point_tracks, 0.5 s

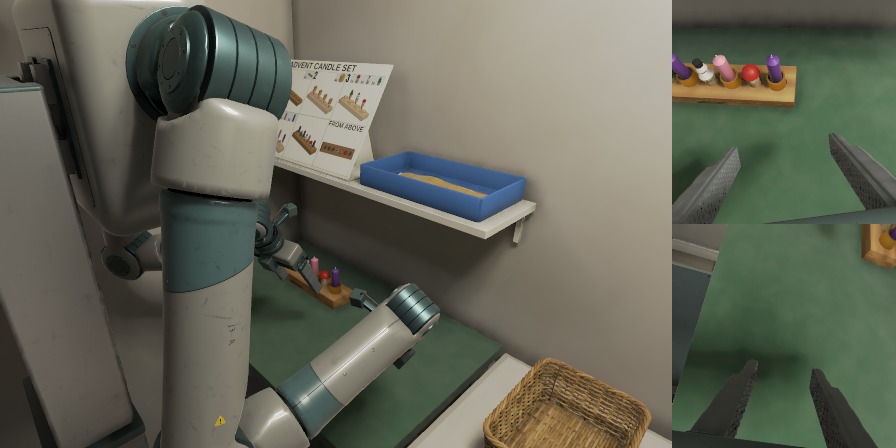R 68 291 840, -18 60 78, 72 -46 52, 59. L -92 144 1050, 31 60 74, 82 23 -53, 100. Base. Camera 705, 0 -91 -41
0: (384.8, 345.0, 0.747)
1: (355.0, 380.0, 0.820)
2: (381.4, 354.9, 0.861)
10: (278.9, 254.5, 0.962)
11: (317.3, 287.6, 1.019)
12: (280.7, 273.1, 1.082)
base: (0.000, 0.000, 0.000)

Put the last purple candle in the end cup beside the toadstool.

done
